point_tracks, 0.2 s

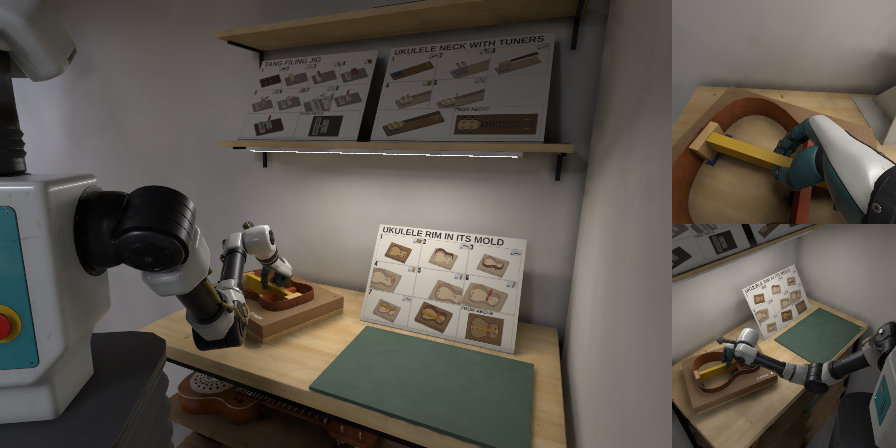R -208 191 1257, -36 82 45, 76 -3 65, 12, tips 14 29 125, 24 55 126, 6 57 126, -10 43 56, -22 42 51. Base. Camera 1414, 0 -98 -21
0: (280.4, 254.0, 1.203)
1: (264.6, 284.4, 1.247)
2: (273.4, 283.2, 1.267)
3: (0.014, 0.029, 0.125)
4: (0.024, 0.055, 0.126)
5: (0.006, 0.057, 0.126)
6: (-0.010, 0.043, 0.056)
7: (-0.022, 0.042, 0.051)
base: (0.000, 0.000, 0.000)

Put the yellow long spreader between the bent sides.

0: (280.5, 255.2, 1.204)
1: (266.4, 285.4, 1.251)
2: (271.9, 284.6, 1.264)
3: (0.017, 0.041, 0.123)
4: (0.022, 0.047, 0.123)
5: (0.006, 0.054, 0.124)
6: (-0.011, 0.044, 0.055)
7: (-0.021, 0.042, 0.051)
